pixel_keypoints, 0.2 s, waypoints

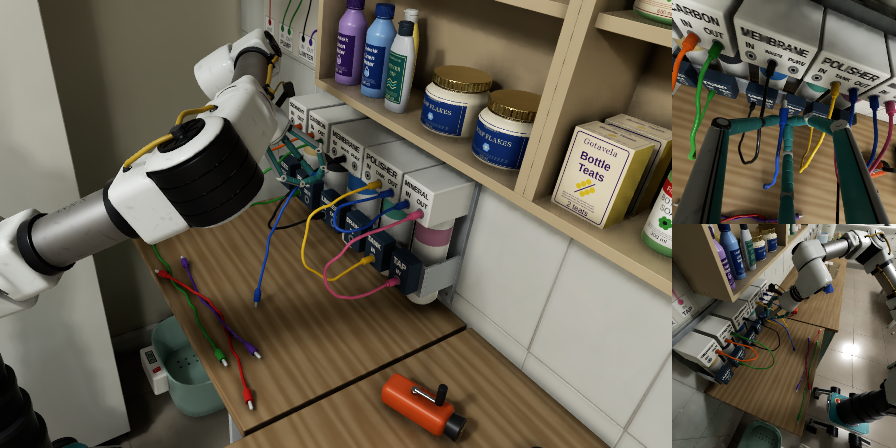R -46 -97 1084, 48 51 71, 37 62 -70, 8, tips 0 -14 198, 8 6 197, 1 7 195. Base. Camera 780, 8 -84 -54

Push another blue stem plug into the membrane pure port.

R463368525491414525497431516t500523491i475484487m516483490 B500500500
